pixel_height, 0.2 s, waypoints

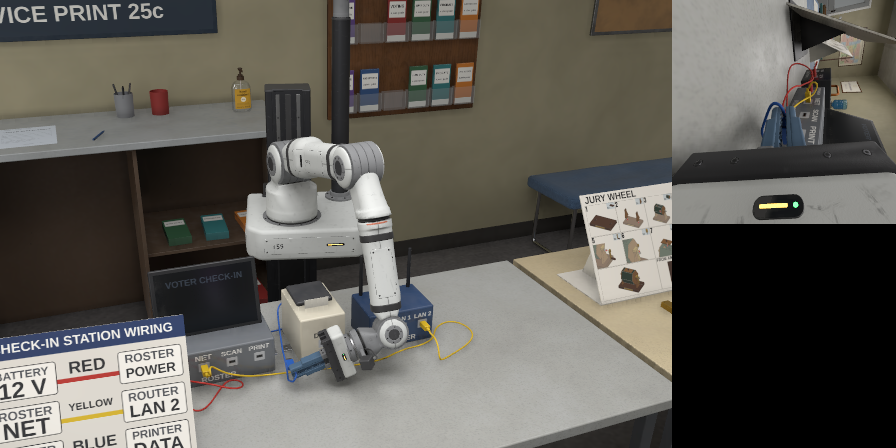R -82 870 1209, -92 30 -25, -30 -95 -3, 5. Base. Camera 920, 0 40 92, 100 -1 0

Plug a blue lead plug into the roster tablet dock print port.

R294369051500500500495 B500500500
